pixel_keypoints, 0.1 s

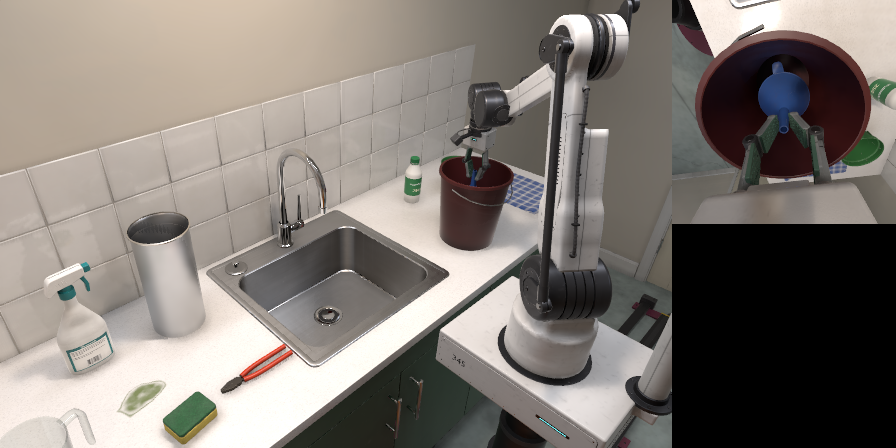R 423 -150 1522, 5 81 58, -67 -40 62, 17. Camera 922, 0 -84 -54

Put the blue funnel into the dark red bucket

R638403523637455525632451518
